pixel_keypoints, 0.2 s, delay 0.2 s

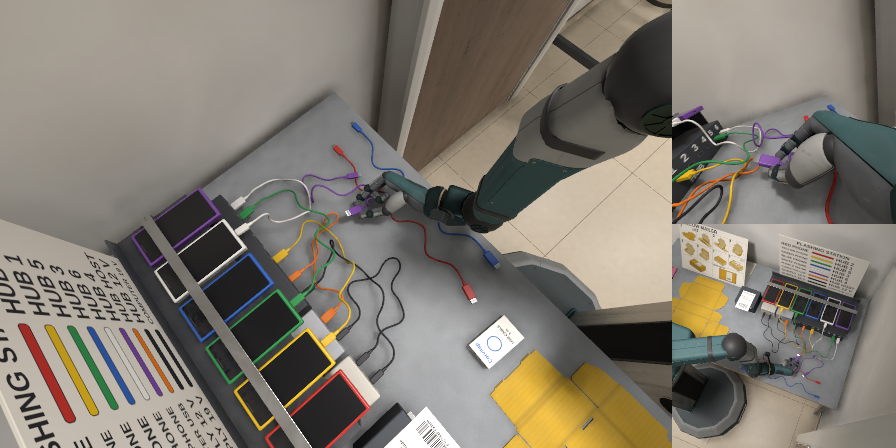R 53 -36 731, -81 44 40, -33 -89 31, 5, tips 15 32 125, 16 58 126, 7 45 62. Base. Camera 719, -5 -31 -95

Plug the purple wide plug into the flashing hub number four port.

R575431501525479502522467499t501510497i501488496m500500500 B500500500
